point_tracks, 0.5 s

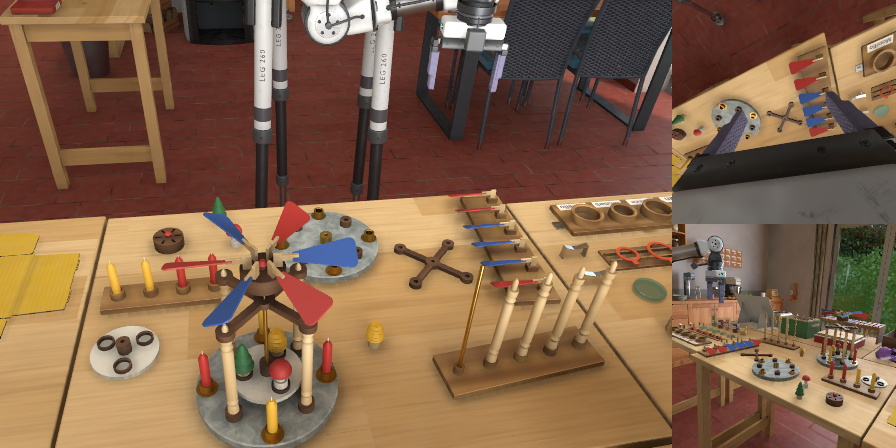R 245 -274 1078, -5 80 59, 100 4 2, 110. Base. Camera 703, 5 -80 -59
0: (473.1, 19.1, 1.007)
1: (427.9, 80.6, 1.077)
2: (494.4, 83.7, 1.080)
base: (0.000, 0.000, 0.000)

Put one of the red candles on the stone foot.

0: (473.5, 19.1, 1.007)
1: (428.2, 80.6, 1.077)
2: (494.7, 83.7, 1.080)
base: (0.100, -0.061, 0.001)
